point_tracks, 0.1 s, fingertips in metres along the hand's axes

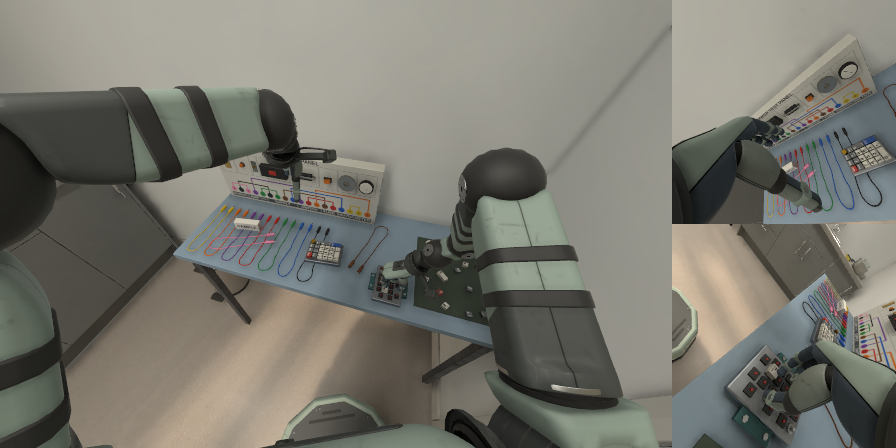R 173 191 685, 13 70 70, -94 -13 30, 14, tips 13 20 104, 13 58 105, 6 36 62, -9 34 56. L -93 -94 529, 0 68 73, 13 73 -68, 81, tips 13 10 103, 18 -89 104, 3 -89 105, -11 -90 102. Base. Camera 685, 0 -68 -73
0: (393.9, 262.8, 0.601)
1: (397.4, 286.6, 0.680)
2: (385.9, 284.2, 0.690)
3 thumb: (0.013, 0.020, 0.104)
4 index: (0.013, 0.058, 0.105)
5 middle: (0.006, 0.036, 0.062)
6 ring: (-0.009, 0.034, 0.056)
10: (288.0, 134.0, 0.441)
11: (296.0, 197.2, 0.495)
12: (295.6, 171.3, 0.563)
13 thumb: (0.013, 0.010, 0.103)
14 index: (0.018, -0.089, 0.104)
15 middle: (0.003, -0.089, 0.105)
16 ring: (-0.011, -0.090, 0.102)
base: (0.000, 0.000, 0.000)

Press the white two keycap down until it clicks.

0: (393.4, 264.1, 0.605)
1: (397.0, 287.6, 0.685)
2: (385.5, 285.1, 0.695)
3 thumb: (0.013, 0.020, 0.105)
5 middle: (0.006, 0.037, 0.062)
10: (287.9, 134.0, 0.441)
11: (295.9, 197.2, 0.495)
12: (295.5, 171.3, 0.563)
